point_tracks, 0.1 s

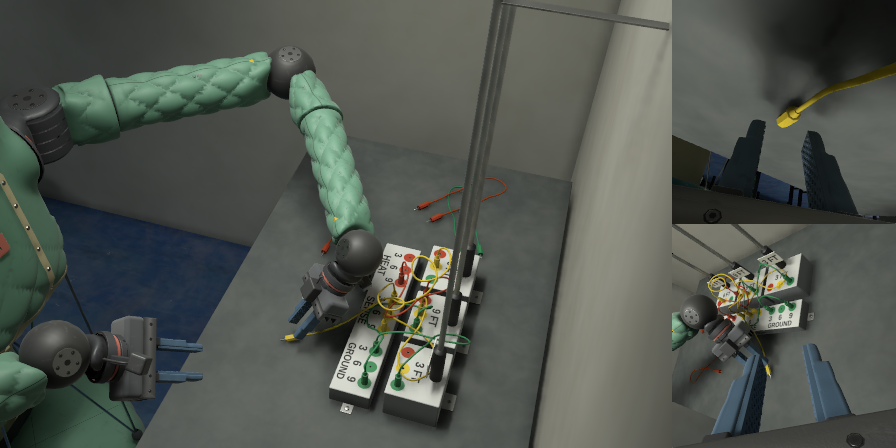R -210 203 1166, 74 16 66, 5 95 -30, 31. L -75 200 1565, -57 70 43, 29 66 -69, 30. Base. Camera 1249, 1 -74 -68
0: (116.5, 357.1, 1.087)
1: (191.5, 344.3, 1.173)
2: (191.5, 378.9, 1.158)
10: (331.5, 283.9, 1.514)
11: (300.4, 334.3, 1.548)
12: (293.7, 315.1, 1.583)
base: (0.000, 0.000, 0.000)

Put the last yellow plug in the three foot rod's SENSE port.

0: (116.4, 357.2, 1.087)
1: (191.5, 344.3, 1.173)
2: (191.4, 378.9, 1.158)
10: (332.9, 292.6, 1.518)
11: (298.1, 339.8, 1.553)
12: (294.0, 320.3, 1.590)
